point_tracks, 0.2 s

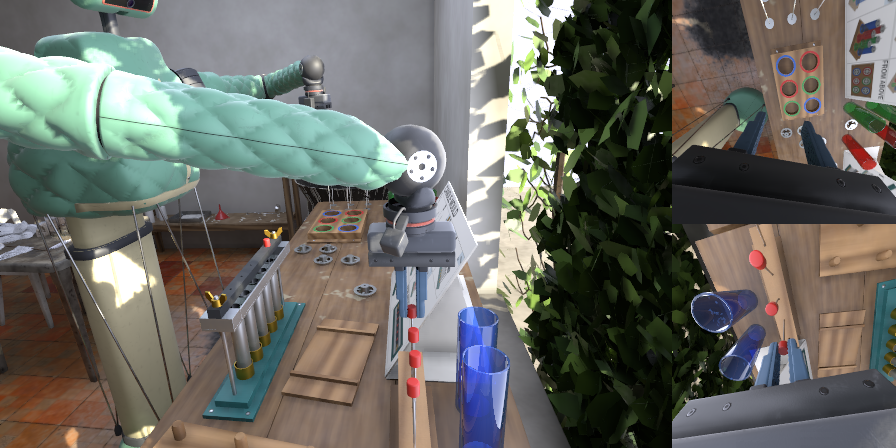R 107 118 565, 8 94 33, -98 2 18, 12. L -68 -340 1441, 7 94 32, 85 11 -52, 50. Camera 510, -7 -94 -32
0: (409.4, 226.4, 0.526)
1: (422.5, 306.2, 0.562)
2: (399.3, 305.7, 0.568)
10: (313.2, 94.3, 1.403)
11: (324.4, 128.9, 1.423)
12: (308.3, 129.2, 1.460)

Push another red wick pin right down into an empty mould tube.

0: (409.4, 205.7, 0.517)
1: (418.4, 288.1, 0.554)
2: (403.4, 287.9, 0.558)
10: (313.2, 94.2, 1.402)
11: (324.4, 128.9, 1.423)
12: (308.4, 129.1, 1.460)
